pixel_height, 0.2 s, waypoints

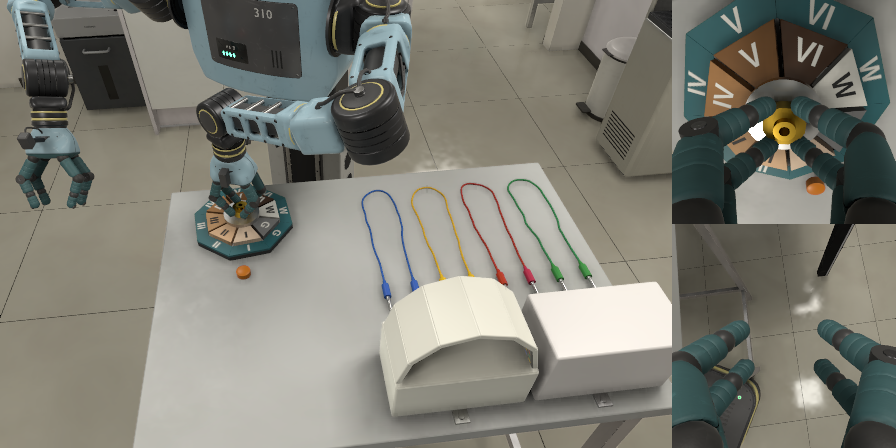R -530 676 735, -1 83 -56, -100 0 2, 52, tips 19 -34 131, 19 34 131, -19 34 131, -19 -34 131. L -200 736 777, 0 100 0, 97 0 -22, 11, tips 19 13 129, 19 -14 130, -19 -12 129, -19 13 130. Base. Camera 786, -1 71 70, 100 1 0

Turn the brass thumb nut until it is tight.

R057198110500500500501t500500500i500501500m500500500r500500500 L240205050500519500489t499492497i500516493m501513494r501485493 B500500500
